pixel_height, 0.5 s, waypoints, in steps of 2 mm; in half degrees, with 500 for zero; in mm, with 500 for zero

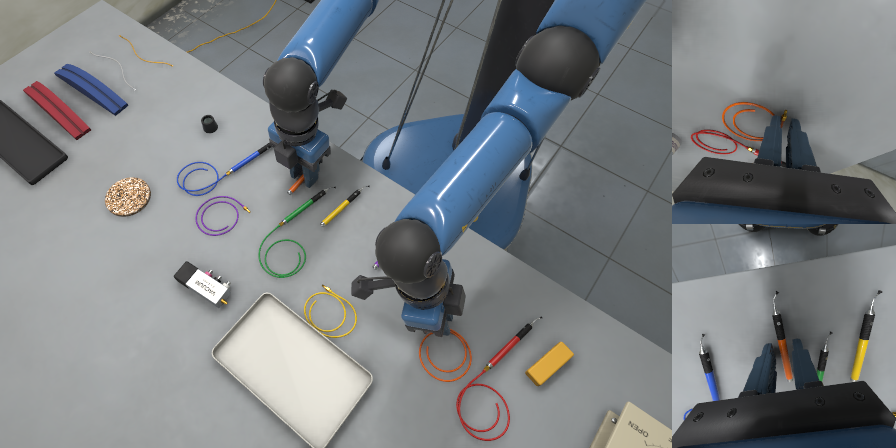R -78 706 487, 0 100 0, 81 0 -59, 25. L 143 700 205, 32 94 -10, 30 0 96, 13. Camera 1518, -2 88 48, 100 3 0

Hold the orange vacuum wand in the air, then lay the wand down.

R303173406500500500475 L440321408500500500487
